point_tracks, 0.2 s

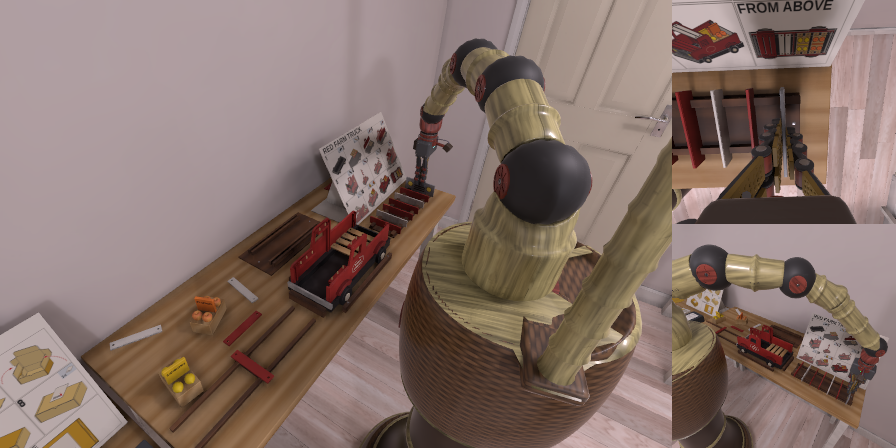R 335 -171 1455, -1 80 60, 56 -49 67, 4. Base. Camera 799, 1 -80 -60
0: (424.6, 151.9, 1.383)
1: (418.7, 181.0, 1.447)
2: (421.1, 178.5, 1.463)
base: (0.000, 0.000, 0.000)

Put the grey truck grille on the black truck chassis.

0: (425.1, 146.8, 1.369)
1: (419.2, 176.2, 1.434)
2: (421.3, 174.1, 1.448)
